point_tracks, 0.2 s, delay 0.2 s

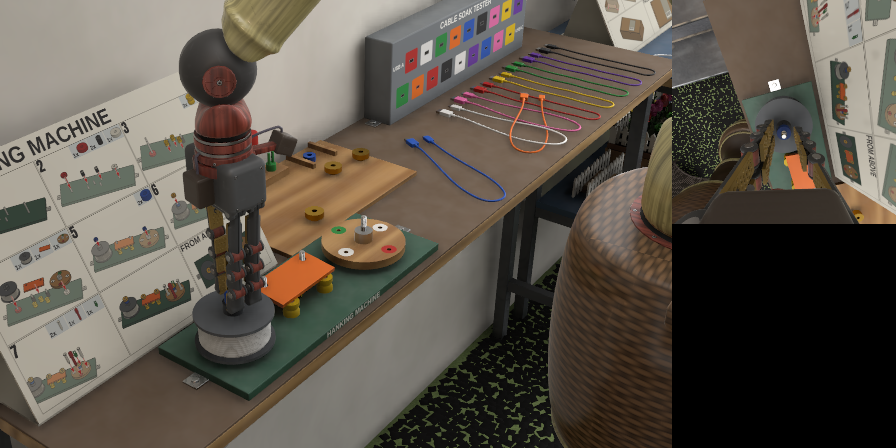R -124 73 1182, 0 86 51, -65 -39 65, 30. Base. Camera 761, 0 -86 -51
0: (226.1, 196.4, 1.120)
1: (244.5, 292.5, 1.166)
2: (220.2, 274.5, 1.199)
base: (0.000, 0.000, 0.000)

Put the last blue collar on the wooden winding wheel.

0: (224.9, 178.4, 1.110)
1: (243.5, 276.1, 1.156)
2: (219.0, 258.3, 1.189)
